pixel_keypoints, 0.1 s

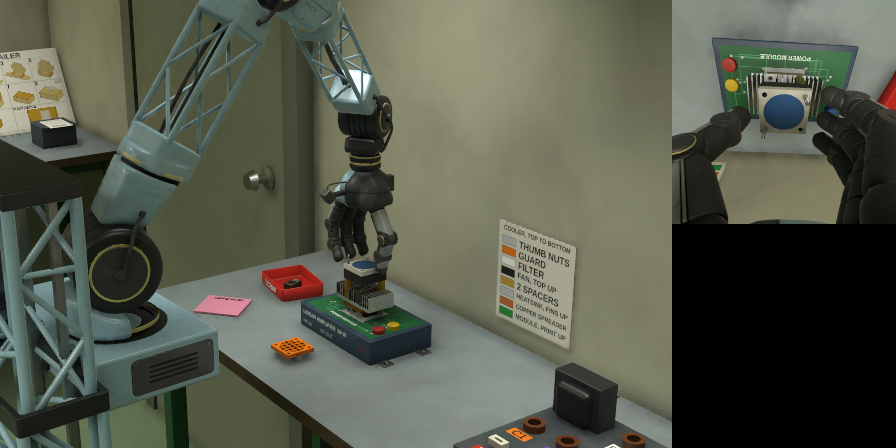R 57 60 2110, 1 95 32, -57 -26 78, 75, tips 0 -50 176, 30 48 178, 0 48 178, -30 48 178. Camera 896, 0 -95 -32

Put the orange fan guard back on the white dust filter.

R527443496543541495512520498t500499500i500500500m500500500r500500500
